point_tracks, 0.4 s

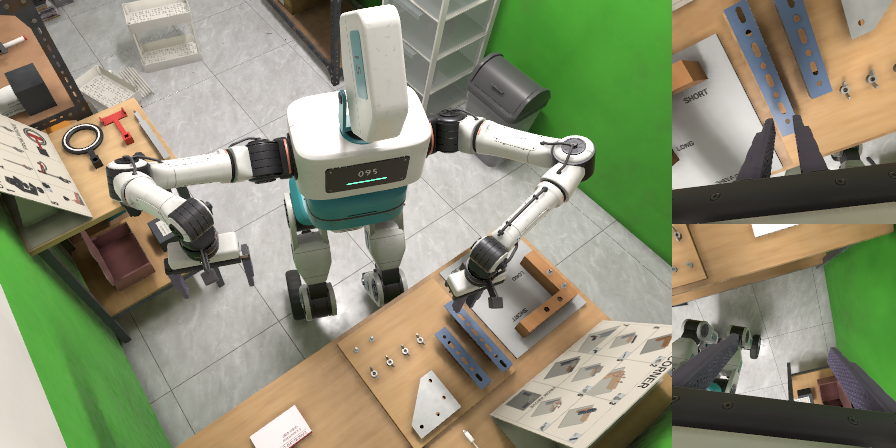R -253 132 1118, -1 54 84, -98 18 -12, 128. L 319 201 1303, 0 54 84, -93 30 -19, 26. Base. Camera 1312, 1 -54 -84
0: (206.1, 257.4, 1.017)
1: (251.6, 277.8, 1.127)
2: (182.4, 290.9, 1.109)
10: (472.9, 282.3, 1.202)
11: (454.1, 306.4, 1.299)
12: (470.4, 300.3, 1.308)
base: (0.000, 0.000, 0.000)

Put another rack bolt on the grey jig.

0: (205.9, 257.5, 1.017)
1: (251.5, 277.8, 1.127)
2: (182.3, 291.0, 1.109)
10: (433.0, 291.8, 1.188)
11: (416.5, 315.5, 1.285)
12: (433.2, 309.4, 1.294)
